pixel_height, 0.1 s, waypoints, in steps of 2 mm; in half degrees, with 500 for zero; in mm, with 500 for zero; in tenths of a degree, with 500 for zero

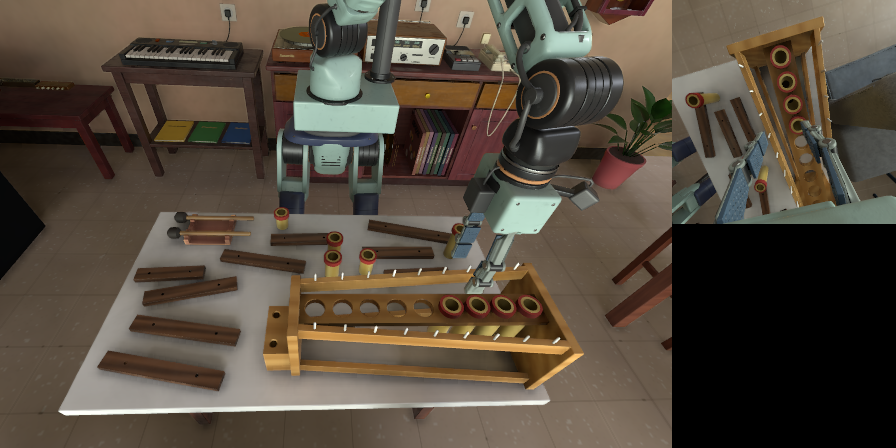R 238 403 320, 0 100 0, 3 0 -100, 60. Base. Camera 1376, 4 71 71, 100 -5 0

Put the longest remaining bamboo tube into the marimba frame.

R471237482501500500500 B500500500
